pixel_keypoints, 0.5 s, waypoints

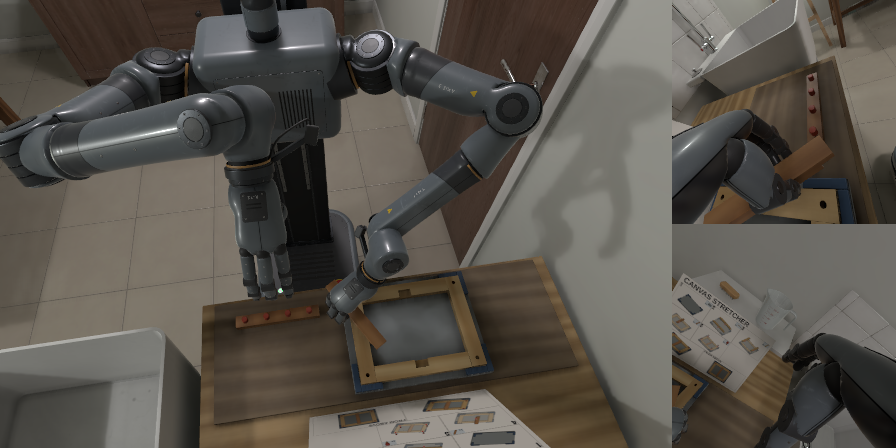R -89 49 645, 3 52 85, 10 85 -52, 96, tips 17 -13 122, 29 106 123, 6 107 125, -18 107 121. L 21 187 1010, 4 42 91, 80 -56 23, 24, tips 17 -26 123, 25 -66 125, 6 -66 124, -14 -66 121. Base. Camera 1065, -3 -52 -85

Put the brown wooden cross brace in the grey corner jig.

R429484501 L561601508566618501555622511t504463485i498521492m500511496r500506498 B500500500
